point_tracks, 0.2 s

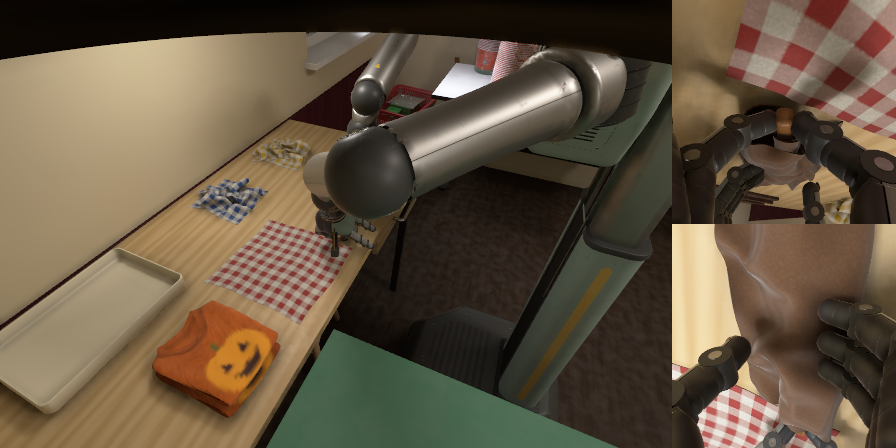R 11 -52 1042, -23 73 64, 97 23 8, 45, tips 0 -32 145, 23 31 147, 0 30 147, -23 31 147. L 6 30 967, 8 39 92, -99 -3 10, 6, tips 0 13 144, 23 -84 143, 0 -11 145, -23 -87 141. Base. Camera 1446, 1 -77 -64
0: (350.0, 169.0, 0.964)
1: (327.8, 201.7, 1.039)
2: (350.3, 207.1, 1.044)
3: (0.000, -0.032, 0.145)
4: (0.023, 0.031, 0.147)
5: (0.000, 0.030, 0.147)
6: (-0.023, 0.031, 0.147)
10: (333.6, 215.7, 0.857)
11: (332.4, 234.5, 0.968)
12: (342.4, 234.9, 0.966)
13: (0.000, 0.013, 0.144)
14: (0.023, -0.084, 0.143)
15: (0.000, -0.011, 0.145)
16: (-0.023, -0.087, 0.141)
base: (0.000, 0.000, 0.000)

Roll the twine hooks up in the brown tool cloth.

0: (350.1, 169.8, 0.966)
1: (327.7, 202.3, 1.040)
2: (350.3, 207.8, 1.046)
5: (0.000, 0.031, 0.147)
6: (-0.023, 0.033, 0.147)
10: (333.5, 214.5, 0.860)
11: (333.7, 233.4, 0.971)
12: (341.3, 233.7, 0.969)
13: (0.000, -0.003, 0.136)
14: (0.023, -0.090, 0.139)
15: (0.000, 0.013, 0.132)
16: (-0.023, -0.090, 0.140)
